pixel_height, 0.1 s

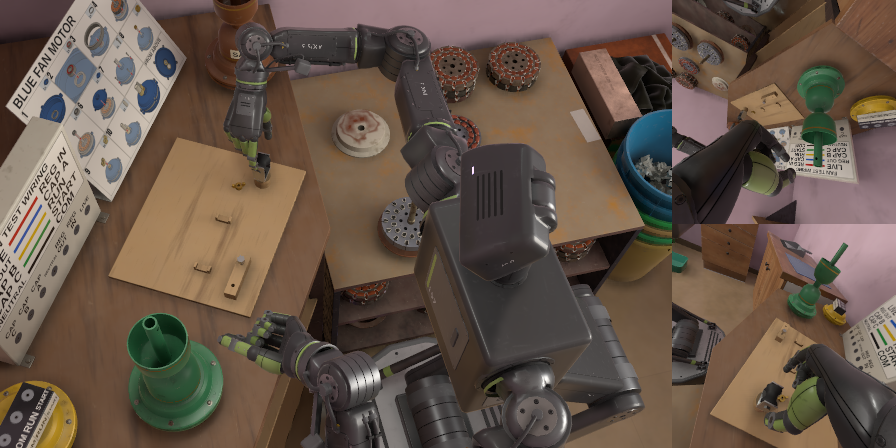R -117 1308 937, 13 99 -4, -29 0 -96, 43, tips 15 6 124, 15 86 125, 6 43 74, -10 40 66, -21 39 60. L -126 1088 439, -95 5 30, -20 -85 -49, 3, tips 15 -34 124, 16 -60 126, 6 -44 74, -10 -40 66, -21 -39 60. Base. Camera 1433, 2 86 51, 100 -3 0

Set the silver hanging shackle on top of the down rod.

R259155106500500500492t500507500i500494500m500500500r500500500l500500500 L230339346500500500501t500500500i499500500m500500500l500500499 B500500500
